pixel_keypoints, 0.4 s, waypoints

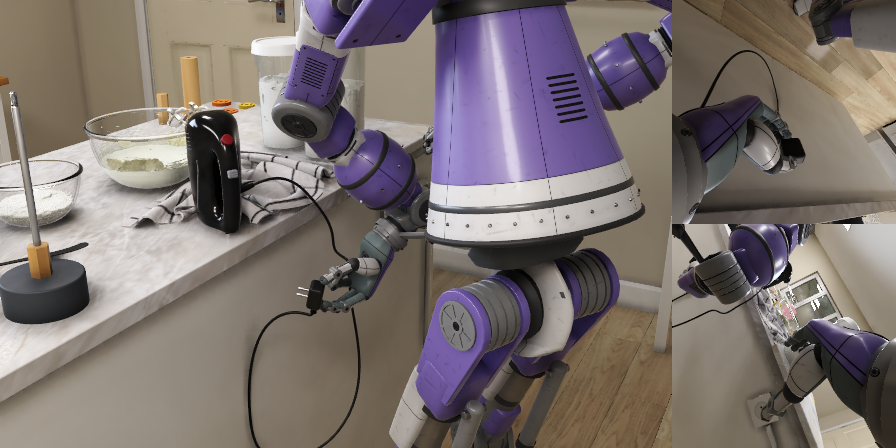R 226 -124 1549, -46 55 70, -89 -32 -33, 96, tips 15 -12 123, 21 106 124, 4 106 125, -13 107 122. L -16 112 1350, -82 25 -52, 9 -84 -53, 32, tips 15 -22 124, 24 -66 125, 6 -72 126, -10 -43 56. Base. Camera 1346, -2 -93 -36

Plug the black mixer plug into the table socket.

R655340500642415499593386501m500501500r500500500 L546569500491585503488613497t500486497i500503499m500512496r500500500 B500500500
